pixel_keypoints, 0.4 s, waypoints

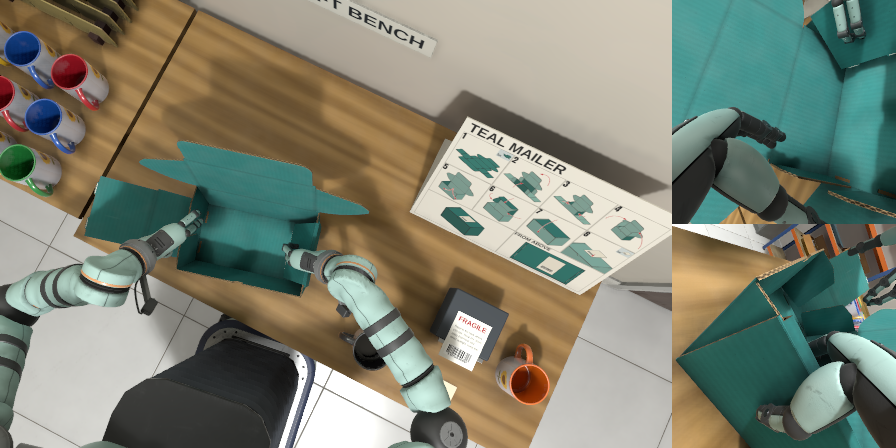R -62 63 1021, 4 -16 99, -98 -20 0, 31, tips 14 22 104, 18 66 105, 3 65 104. L -304 22 938, -11 -7 99, -74 68 -3, 81, tips 13 11 103, 18 -86 105, 3 -89 105. Base. Camera 1090, -1 -11 -99

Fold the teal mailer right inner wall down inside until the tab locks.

R464563508480545507464540508t503532485i500476494m501487497 L332514498333550495360484502t500500500i500497499m500500500 B500500500
